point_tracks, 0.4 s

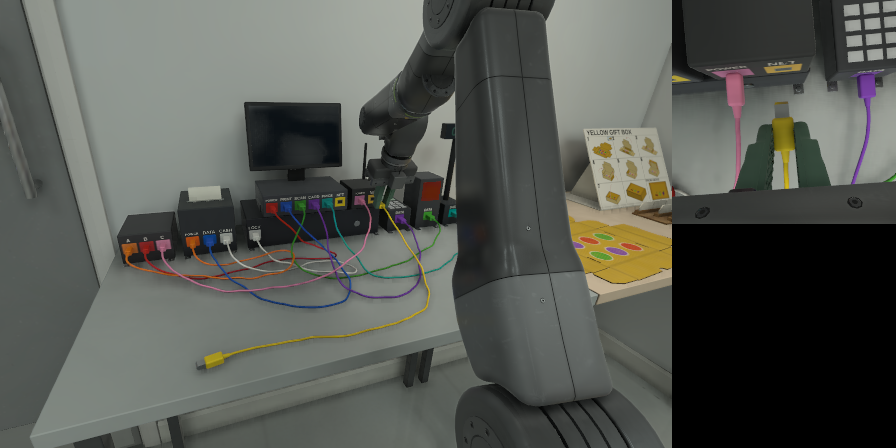R 115 -55 870, -15 72 68, 94 -11 32, 15. Base. Camera 1195, 3 -92 -39
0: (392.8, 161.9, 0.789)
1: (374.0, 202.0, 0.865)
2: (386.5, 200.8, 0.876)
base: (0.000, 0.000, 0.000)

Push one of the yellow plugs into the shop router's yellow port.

0: (391.9, 161.2, 0.799)
1: (375.5, 200.6, 0.877)
2: (382.4, 200.0, 0.883)
